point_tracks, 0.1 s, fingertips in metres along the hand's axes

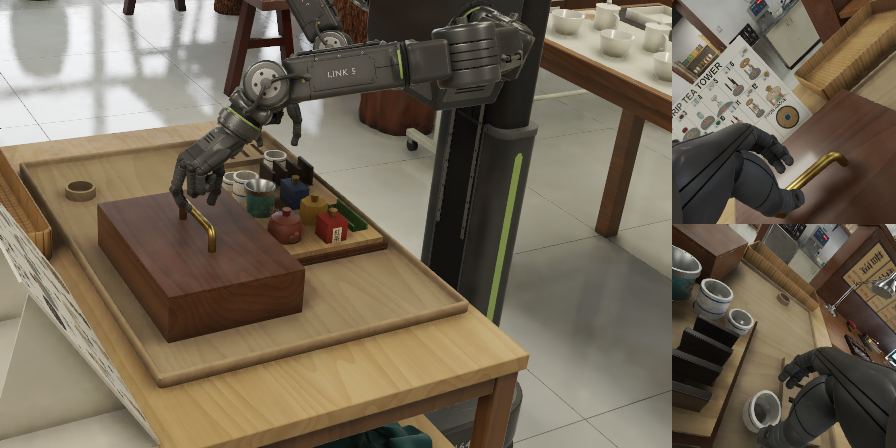R -111 -157 1899, -8 89 45, -98 0 -19, 52, tips 12 7 105, 20 72 105, 5 71 105, -8 33 55, -17 33 50. L -203 -35 1497, -9 88 46, 87 -16 47, 27, tips 12 -20 105, 20 -59 106, 5 -59 106, -8 -34 56, -18 -33 50. Base. Camera 1614, 9 -88 -46
0: (279.7, 78.3, 1.844)
1: (295.0, 139.4, 1.906)
2: (256.8, 138.9, 1.892)
3 thumb: (0.012, 0.007, 0.105)
4 index: (0.020, 0.072, 0.105)
5 middle: (0.005, 0.071, 0.105)
6 ring: (-0.008, 0.033, 0.055)
7 little: (-0.017, 0.033, 0.050)
10: (199.7, 123.8, 1.442)
11: (212.1, 196.8, 1.508)
12: (182.8, 201.5, 1.486)
13 thumb: (0.012, -0.020, 0.105)
14 index: (0.020, -0.059, 0.106)
15 middle: (0.005, -0.059, 0.106)
16 ring: (-0.008, -0.034, 0.056)
17 little: (-0.018, -0.033, 0.050)
base: (0.000, 0.000, 0.000)

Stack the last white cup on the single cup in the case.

0: (279.7, 78.3, 1.844)
1: (295.0, 139.4, 1.906)
2: (256.7, 138.9, 1.892)
10: (199.2, 123.9, 1.443)
11: (211.6, 196.9, 1.509)
12: (182.4, 201.6, 1.487)
13 thumb: (0.013, -0.020, 0.105)
16 ring: (-0.008, -0.034, 0.055)
17 little: (-0.018, -0.034, 0.049)
